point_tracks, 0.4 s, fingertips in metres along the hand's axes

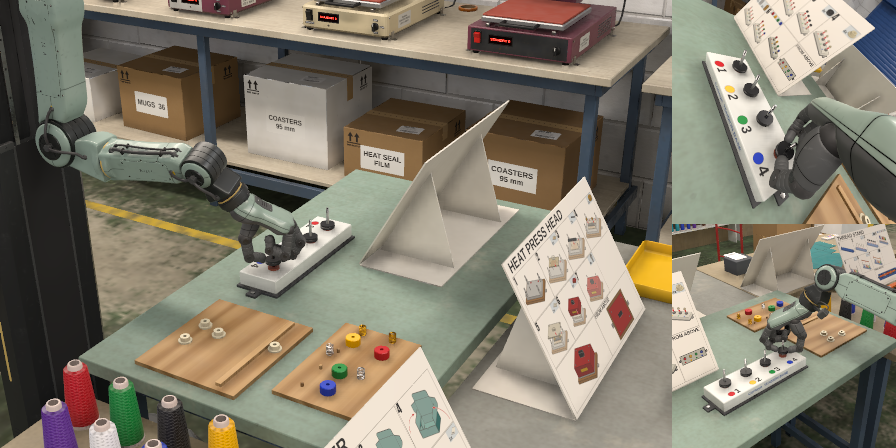R -127 80 2001, 1 90 43, 100 -5 8, 14, tips 22 33 129, 23 79 131, 8 53 81, -13 50 72. Base. Camera 988, -2 -90 -43
0: (269.8, 208.6, 1.949)
1: (264.0, 262.7, 2.000)
2: (280.6, 261.8, 2.003)
3 thumb: (0.022, 0.033, 0.129)
4 index: (0.023, 0.079, 0.131)
5 middle: (0.008, 0.053, 0.081)
6 ring: (-0.013, 0.050, 0.072)
base: (0.000, 0.000, 0.000)

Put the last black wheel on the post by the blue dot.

0: (270.0, 213.0, 1.953)
1: (265.0, 267.0, 2.004)
2: (280.3, 266.1, 2.007)
3 thumb: (0.022, 0.034, 0.129)
4 index: (0.024, 0.077, 0.130)
5 middle: (0.008, 0.053, 0.084)
6 ring: (-0.013, 0.049, 0.075)
